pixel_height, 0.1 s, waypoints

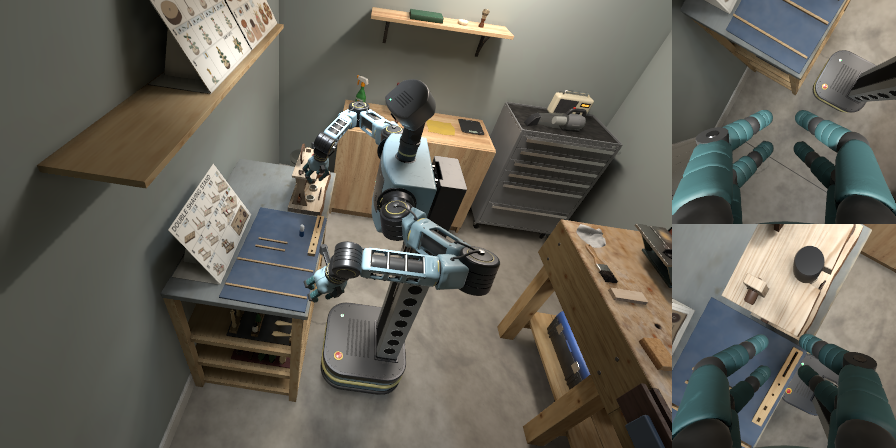R 1 905 1293, -13 94 32, 93 0 38, 29, tips 18 -23 131, 19 23 131, -19 23 131, -19 -22 131. L 43 815 610, -22 93 28, 91 9 40, 21, tips 19 18 131, 19 -19 131, -19 -19 131, -19 18 131. Base. Camera 1155, 7 67 74, 99 -11 0

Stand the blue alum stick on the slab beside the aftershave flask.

R311185221499500500499t500501500i500499500m500500500 L320290341500500500501t500500500i500500500m500500500r500500500 B500500500
